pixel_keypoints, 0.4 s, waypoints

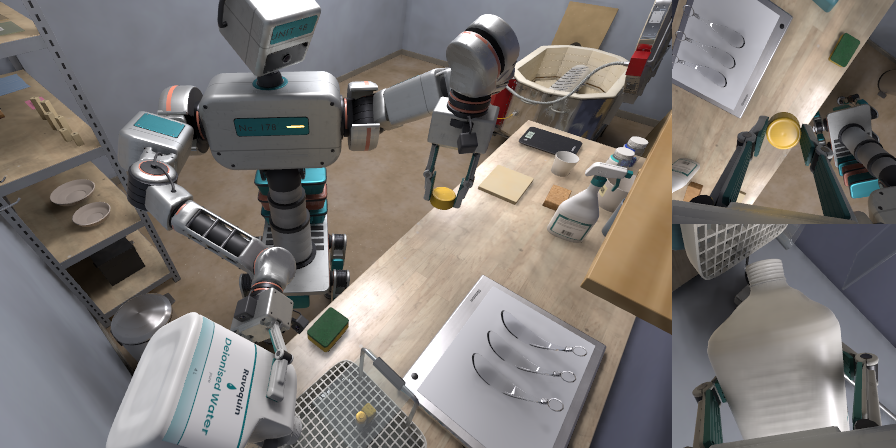R -140 274 543, -3 70 -71, 79 -42 -44, 117. L 213 -60 695, 1 71 70, -91 -28 30, 46. Camera 824, -1 -71 -70

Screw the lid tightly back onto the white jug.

R423657500382774495439749504 L620374500592448498620459502
